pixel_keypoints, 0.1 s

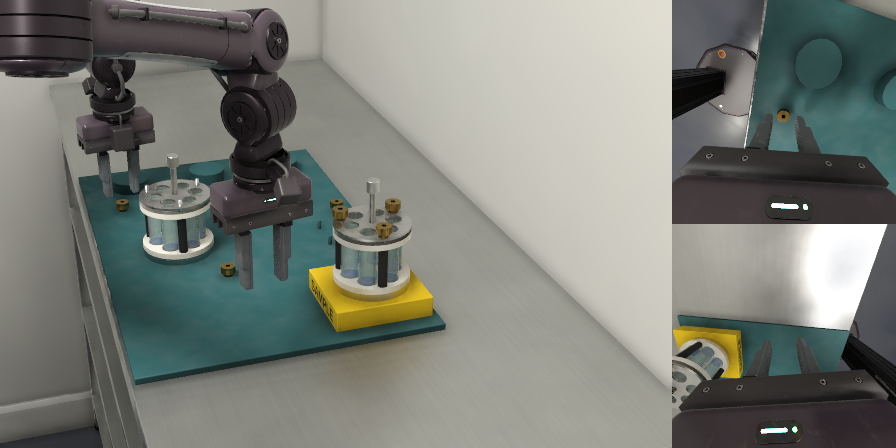R -87 59 1276, 0 90 44, -88 21 -43, 35. L -342 -60 1697, 0 90 44, 89 -21 42, 32. Base. Camera 748, 0 -90 -44

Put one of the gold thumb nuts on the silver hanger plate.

R425435500 L279344501 B500500500
